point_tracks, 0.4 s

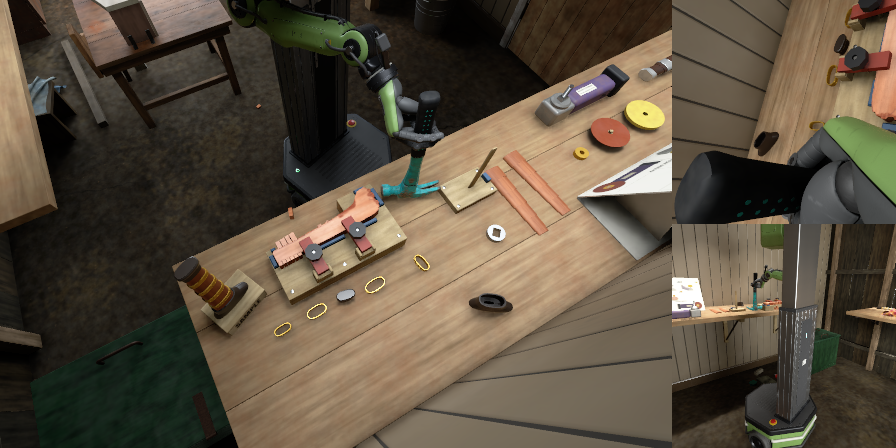R 200 -181 714, 95 32 3, -32 92 23, 0, tips 2 50 117, 23 53 125, 8 56 125, -8 42 49. Base. Camera 1623, -1 -43 -90
0: (379.3, 110.7, 0.710)
1: (438.7, 126.1, 0.711)
2: (434.8, 136.0, 0.716)
3: (0.002, 0.050, 0.117)
4: (0.023, 0.053, 0.125)
5: (0.008, 0.056, 0.125)
6: (-0.008, 0.042, 0.049)
base: (0.000, 0.000, 0.000)

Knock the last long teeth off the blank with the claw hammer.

0: (377.6, 112.4, 0.714)
1: (436.7, 127.4, 0.715)
2: (432.9, 137.2, 0.720)
3: (0.009, 0.069, 0.108)
4: (0.019, 0.035, 0.117)
5: (0.003, 0.028, 0.108)
6: (-0.010, 0.044, 0.056)
